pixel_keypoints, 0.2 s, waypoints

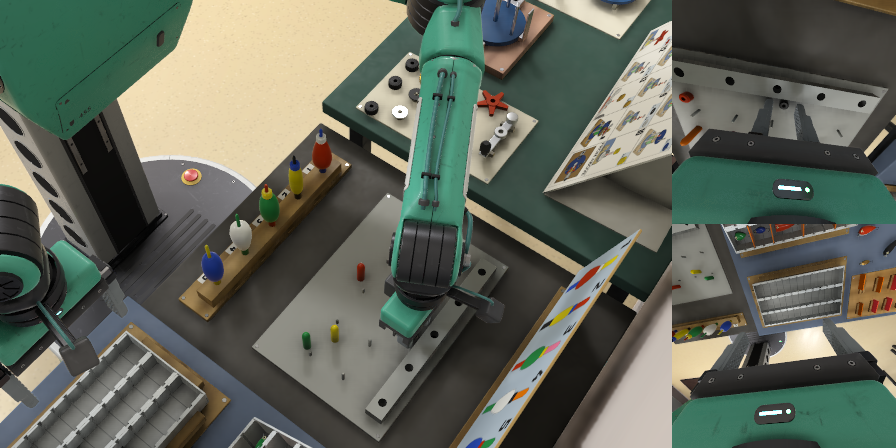R -262 124 791, 1 52 85, -61 68 -41, 110. L 108 143 1098, 1 52 85, -61 68 -41, 32. Base. Camera 1797, -2 -53 -85

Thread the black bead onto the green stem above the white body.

R196603500284614500187759500 L582601509566679508586638508 B500500500
